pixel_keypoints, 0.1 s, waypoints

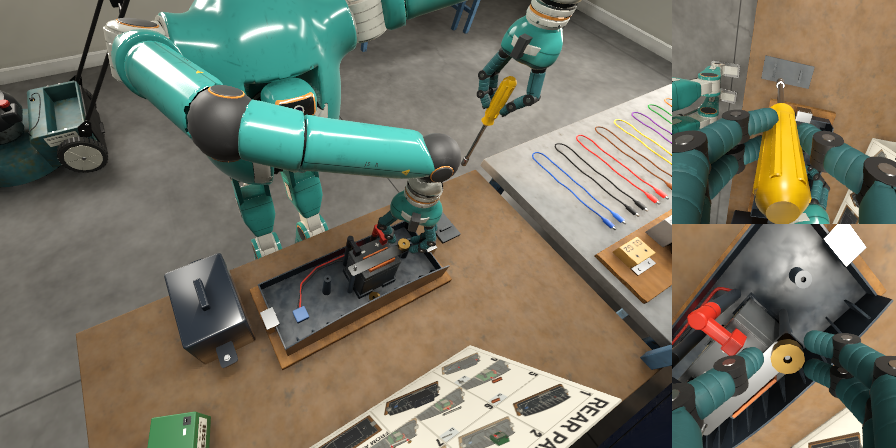R 140 34 691, -3 56 83, 97 23 -12, 28, tips 0 -23 145, 12 22 146, -12 22 147. L 304 -224 624, -6 55 83, 61 68 -41, 13, tips 0 16 145, 12 -12 145, -12 -16 146. Base. Camera 742, 6 -55 -83

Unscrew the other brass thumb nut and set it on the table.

R581469502555513508579532495t500500500i500499500m500500500 L696224501665325505657316496t500479490i500513494m500520491 B499500500
